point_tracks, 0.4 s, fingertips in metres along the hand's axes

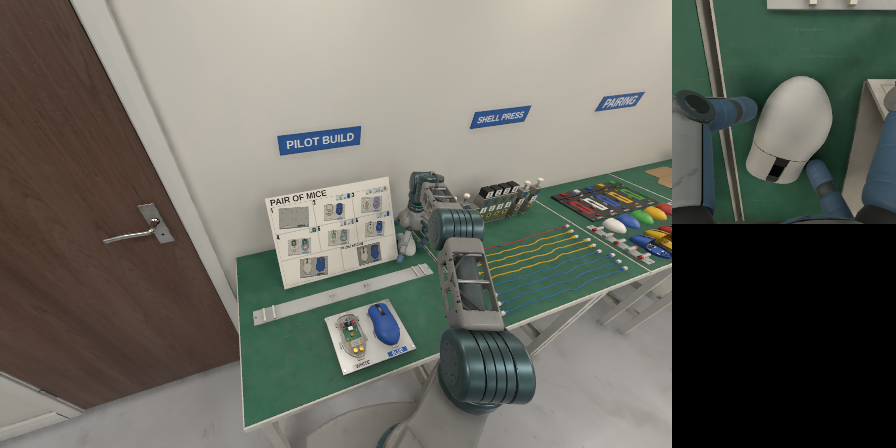R 278 65 991, 0 76 65, -90 -29 34, 74, tips 0 -47 157, 124 0 138, 0 47 157, -123 0 138. Base. Camera 708, 0 -76 -64
0: (412.7, 215.6, 0.914)
1: (418.8, 243.6, 0.975)
2: (394.7, 236.1, 1.007)
3 thumb: (0.000, -0.047, 0.157)
4 index: (0.124, 0.000, 0.138)
5 middle: (0.000, 0.047, 0.157)
6 ring: (-0.123, 0.000, 0.138)
base: (0.000, 0.000, 0.000)

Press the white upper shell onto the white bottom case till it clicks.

0: (412.3, 214.8, 0.914)
1: (418.6, 239.9, 0.988)
2: (393.8, 238.1, 0.995)
3 thumb: (0.000, -0.046, 0.157)
5 middle: (0.000, 0.046, 0.157)
6 ring: (-0.124, 0.000, 0.138)
